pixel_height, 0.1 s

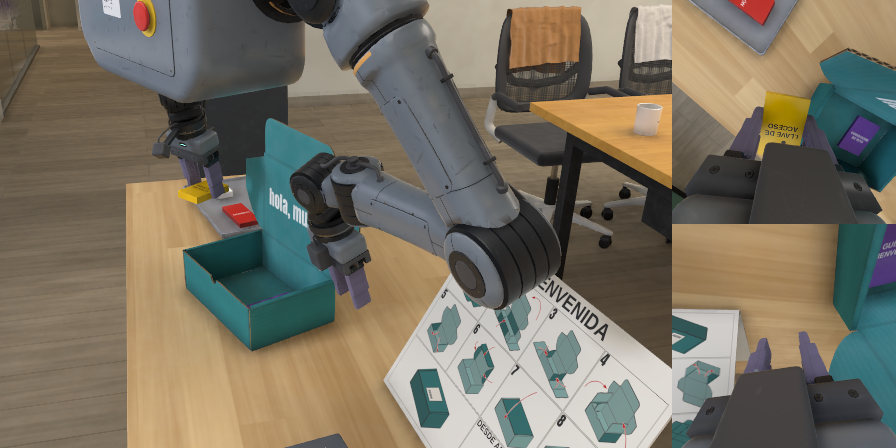R 36 582 1009, 25 95 16, -53 0 85, 40. L -248 533 1332, 15 97 19, 79 0 -61, 54. Base. Camera 706, 1 42 91, 100 -2 0

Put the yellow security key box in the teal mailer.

R352291124 L220206150500515500496 B500500500
